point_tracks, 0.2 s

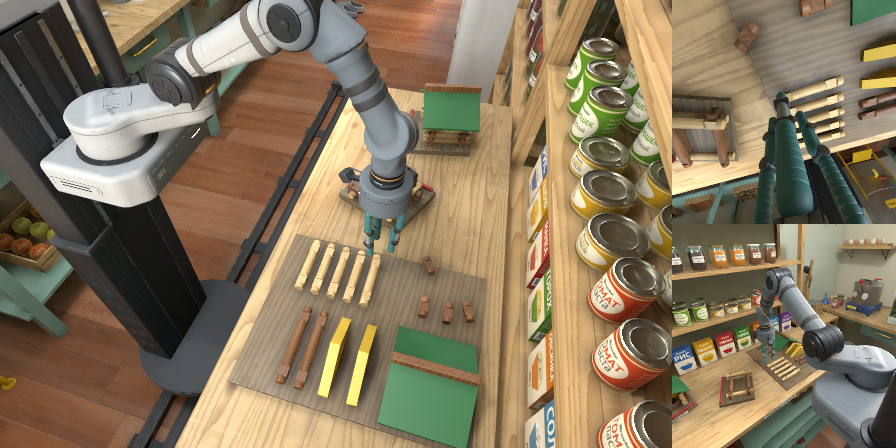R 95 43 919, 1 64 77, 14 76 -64, 38. Base. Camera 814, -1 -65 -76
0: (382.6, 205.8, 0.827)
1: (375.8, 232.3, 0.938)
2: (381.1, 253.1, 0.901)
base: (0.000, 0.000, 0.000)

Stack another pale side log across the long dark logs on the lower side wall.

0: (376.3, 224.0, 0.817)
1: (368.9, 249.0, 0.927)
2: (375.7, 270.4, 0.891)
